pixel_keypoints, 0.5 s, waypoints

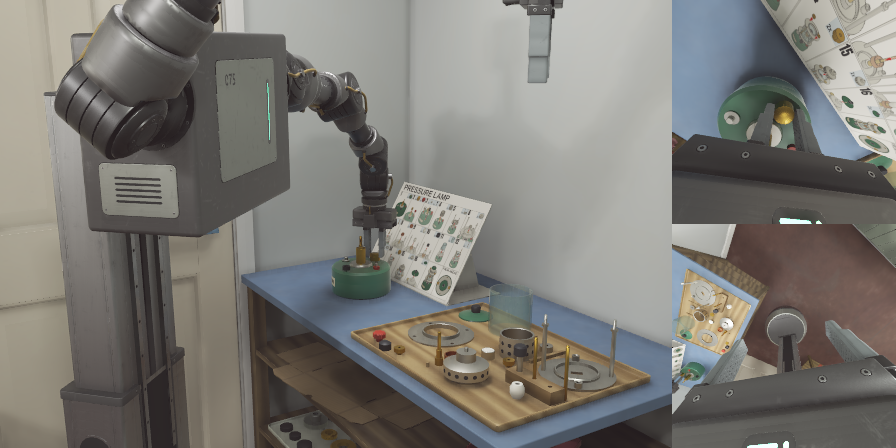R 243 -183 888, 2 97 23, -28 23 -93, 110. L 106 76 2015, 2 97 24, 92 7 -39, 27. Base. Camera 639, -2 -97 -23

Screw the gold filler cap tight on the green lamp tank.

R706126500 L537477500538544495537539505 B500500501
